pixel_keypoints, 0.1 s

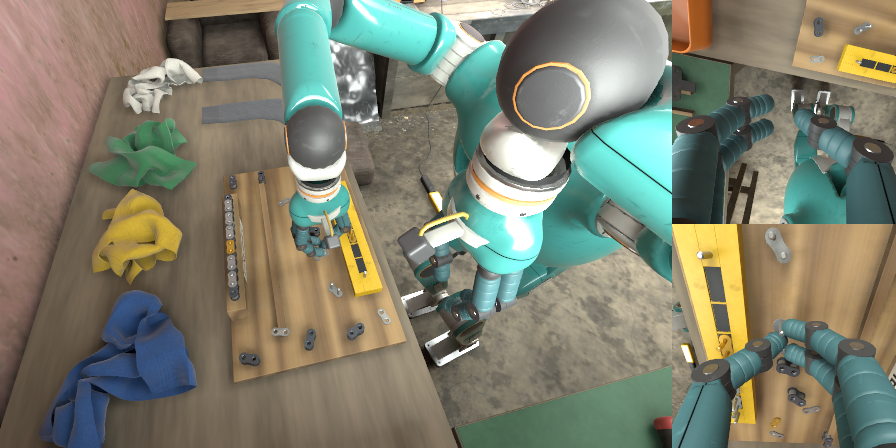R -25 34 589, -1 57 82, -95 26 -19, 0, tips 0 -7 145, 12 7 147, -12 7 146. L 123 64 364, 0 61 79, -38 -73 57, 16, tips 0 17 145, 12 -16 147, -12 -16 147. Base. Camera 550, 1 -61 -79

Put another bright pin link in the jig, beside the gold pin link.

R510464504516522507505527509t500507497i500495498m500495498 L655480500604564503625612496t500501500i500500499m500500499 B500500500
